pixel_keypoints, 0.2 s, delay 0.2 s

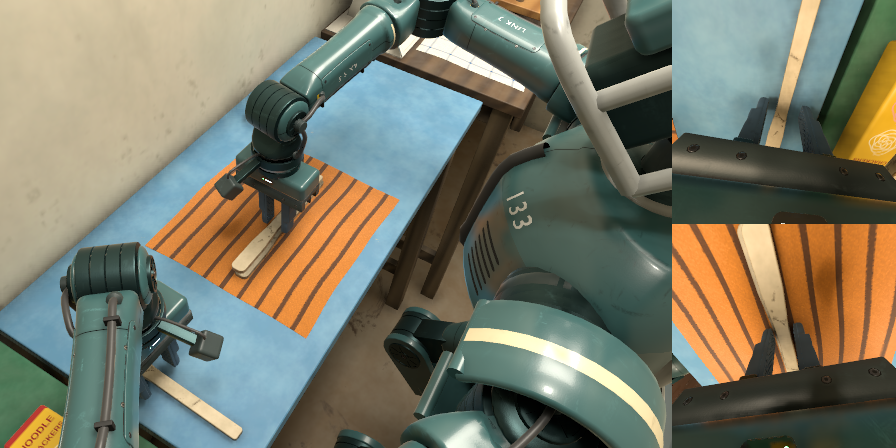R -89 -8 814, -8 63 77, -86 -44 26, 24. L -218 180 642, -8 63 78, -52 64 -57, 39. Base. Camera 654, 8 -63 -77

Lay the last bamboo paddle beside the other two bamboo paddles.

R441408500455501499427480501 L300651506304751505337694505 B500500500
